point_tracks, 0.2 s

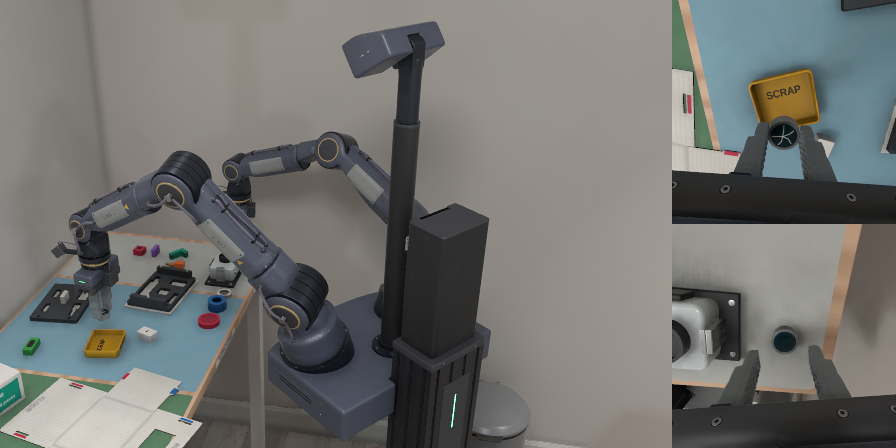R -275 44 2185, -3 89 45, -1 -46 89, 47. L -539 197 1747, -2 89 45, 30 -43 85, 29. Base. Camera 1089, 3 -89 -45
0: (238.2, 200.7, 2.130)
1: (238.4, 244.0, 2.155)
2: (240.7, 233.0, 2.214)
10: (94.9, 263.2, 1.693)
11: (107.0, 302.9, 1.768)
12: (95.1, 314.0, 1.727)
base: (0.000, 0.000, 0.000)

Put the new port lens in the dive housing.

0: (238.2, 200.7, 2.130)
1: (238.4, 243.9, 2.155)
2: (240.7, 232.9, 2.215)
10: (95.1, 271.6, 1.699)
11: (105.4, 311.8, 1.771)
12: (96.7, 320.7, 1.738)
